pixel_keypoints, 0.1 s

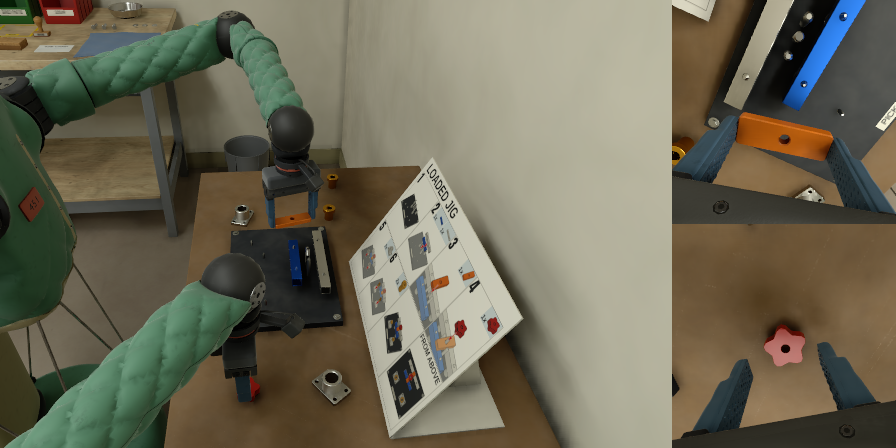R -151 249 845, -4 79 61, 17 61 -78, 60. L -94 -16 1108, -4 79 61, -92 20 -33, 79. Camera 764, 4 -79 -61

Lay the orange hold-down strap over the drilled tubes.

R402652500 L466434466444511474487504462
